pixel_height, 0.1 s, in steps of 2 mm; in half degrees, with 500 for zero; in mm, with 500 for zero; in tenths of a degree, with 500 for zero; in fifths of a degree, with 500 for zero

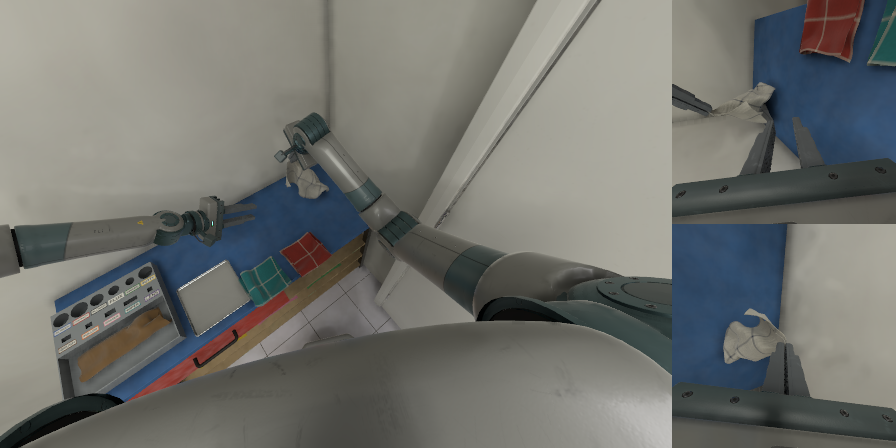R -148 584 630, -35 79 50, -45 -61 65, 2. L -290 671 463, 54 59 60, -26 80 -55, 30. Base. Head -12 58. Camera 1608, 0 85 53, 100 0 0

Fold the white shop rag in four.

R292150530499500499502 L250211468 B500500500
